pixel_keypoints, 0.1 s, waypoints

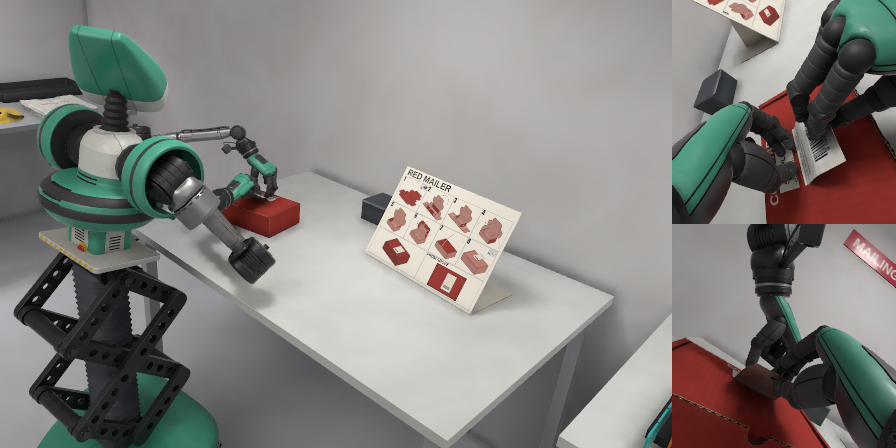R -274 -105 1960, 43 27 86, 39 -92 9, 0, tips 15 41 124, 24 52 125, 6 53 125, -10 43 56, -22 41 51. L -249 -101 2022, -6 91 42, -91 -22 34, 12, tips 13 -33 124, 23 -60 125, 6 -60 125, -10 -40 66, -22 -39 60. Base. Camera 858, 6 -91 -42

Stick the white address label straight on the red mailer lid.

R396433501415456501418448501t500509497i499496499m499496498r500499500l500500500 L425407497419456498430460496t502502500i500499500m501499500r500499500l500500500 B500500500
